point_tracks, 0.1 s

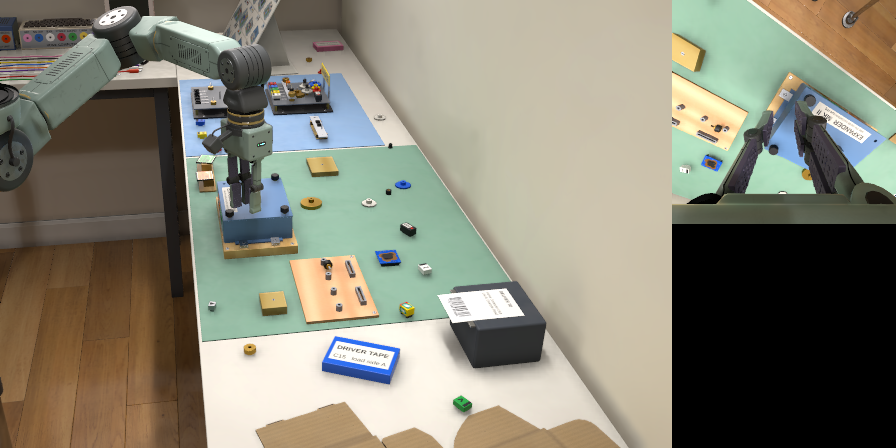R -158 -44 1508, -2 88 47, -67 -36 65, 27. Base. Camera 1578, 2 -88 -48
0: (245.5, 136.3, 1.452)
1: (255.3, 202.9, 1.493)
2: (239.4, 194.0, 1.524)
base: (0.000, 0.000, 0.000)

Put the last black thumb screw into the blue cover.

0: (252.7, 138.1, 1.448)
1: (266.2, 203.0, 1.496)
2: (243.2, 197.7, 1.513)
